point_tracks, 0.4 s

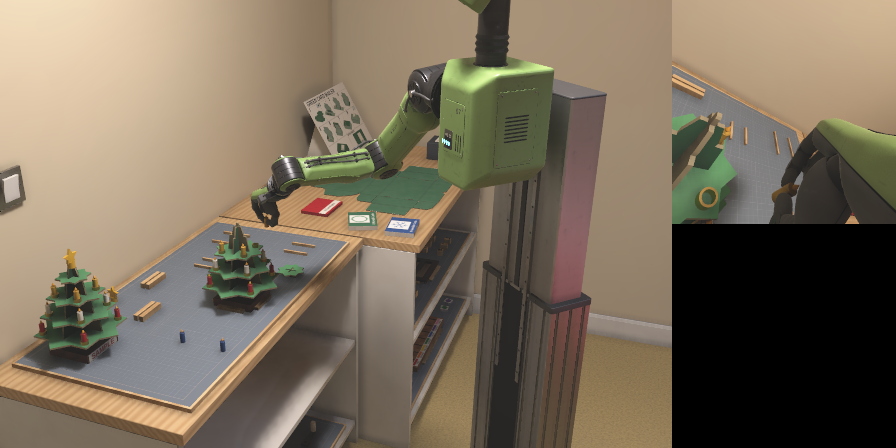R -183 -1 1970, 6 81 58, -64 -42 65, 1, tips 18 34 106, 19 57 108, 7 45 65, -10 42 58. Base. Camera 949, -1 -92 -38
0: (260.6, 184.6, 1.900)
1: (268.4, 224.3, 1.964)
2: (263.7, 220.9, 1.977)
3: (0.018, 0.034, 0.106)
4: (0.019, 0.057, 0.108)
5: (0.007, 0.045, 0.065)
6: (-0.010, 0.042, 0.058)
base: (0.000, 0.000, 0.000)

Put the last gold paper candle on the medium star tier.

0: (260.4, 184.5, 1.900)
1: (268.1, 224.1, 1.964)
2: (263.6, 220.8, 1.977)
3: (0.018, 0.037, 0.104)
4: (0.019, 0.053, 0.106)
base: (0.000, 0.000, 0.075)
